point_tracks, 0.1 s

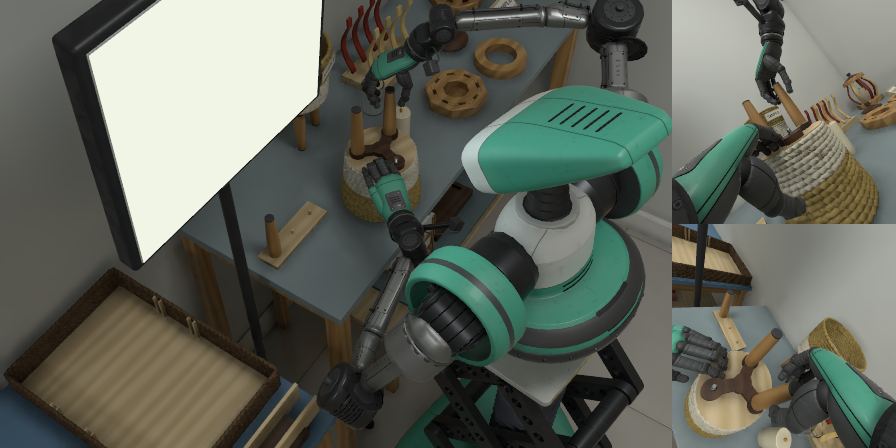R 114 -264 1810, 5 62 78, -100 -3 9, 37, tips 15 21 125, 22 72 125, 4 73 125, -12 73 122, -28 75 110. L 113 -85 1836, -15 -17 97, 27 94 21, 78, tips 15 0 124, 21 -93 126, 4 -93 125, -12 -94 121, -28 -95 107. Base. Camera 1506, -4 -62 -78
0: (387.8, 57.0, 1.717)
1: (401.3, 100.5, 1.808)
2: (374.9, 100.1, 1.813)
3: (0.015, 0.021, 0.125)
4: (0.022, 0.072, 0.125)
5: (0.004, 0.073, 0.125)
6: (-0.012, 0.073, 0.122)
7: (-0.028, 0.075, 0.110)
10: (399.1, 191.6, 1.719)
11: (392.7, 205.4, 1.846)
12: (381.3, 162.6, 1.826)
13: (0.015, 0.000, 0.124)
14: (0.021, -0.093, 0.126)
15: (0.004, -0.093, 0.125)
16: (-0.012, -0.094, 0.121)
17: (-0.028, -0.095, 0.107)
base: (0.000, 0.000, 0.000)

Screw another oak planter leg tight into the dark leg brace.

0: (388.1, 56.9, 1.720)
1: (400.7, 96.9, 1.818)
2: (376.1, 103.8, 1.809)
10: (398.1, 192.4, 1.723)
11: (391.4, 203.9, 1.848)
12: (381.5, 167.7, 1.833)
13: (0.015, 0.000, 0.125)
14: (0.022, -0.092, 0.125)
15: (0.003, -0.081, 0.125)
